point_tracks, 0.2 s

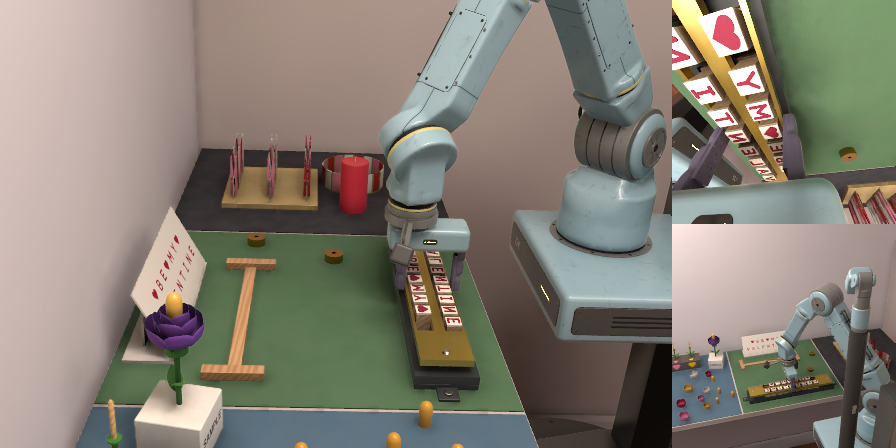R 94 76 1050, -4 90 44, -100 -3 -4, 63. Camera 540, 4 -91 -41
0: (411.7, 198.3, 0.997)
1: (433.9, 279.2, 1.051)
2: (373.9, 277.5, 1.048)

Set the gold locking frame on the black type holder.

0: (411.2, 201.2, 0.999)
1: (430.2, 281.6, 1.053)
2: (377.1, 280.2, 1.050)
